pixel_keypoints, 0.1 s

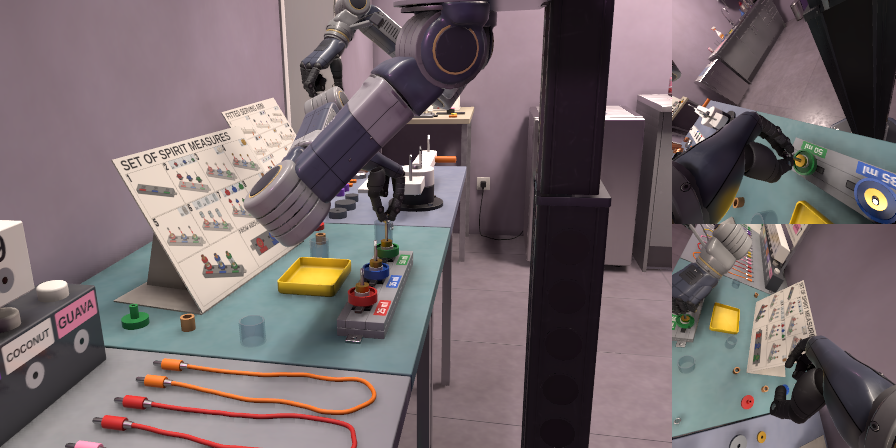R -24 -280 1425, 4 96 28, -71 22 -67, 17, tips 17 24 106, 17 70 107, 6 44 74, -10 40 66, -21 39 60. L 97 -19 1205, 4 96 28, -81 20 -56, 4, tips 14 -37 124, 23 -54 125, 6 -57 125, -10 -43 56, -22 -42 51. Base. Camera 447, -4 -96 -28

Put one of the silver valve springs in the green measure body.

R486233500495314501482316498t500500500i501500500m500500500r500499499l500500500 L548396501545489503553486500t500491497i500504498m500505498r500500500l500500500 B500500500
